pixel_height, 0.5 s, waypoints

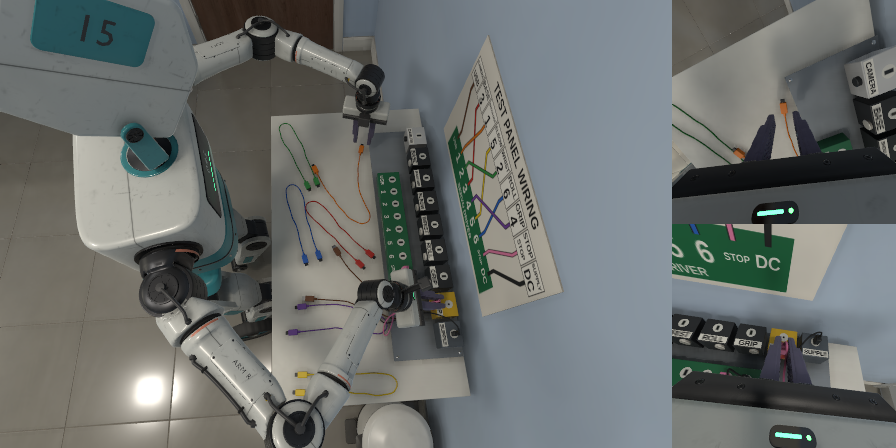R 270 946 147, 71 70 5, 7 0 -100, 11. L 91 994 674, 0 100 0, 98 0 -20, 33. Base. Camera 1069, 1 93 36, 100 -1 0

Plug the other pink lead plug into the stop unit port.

R452301116500501500489 L361141030500500500489 B500500500
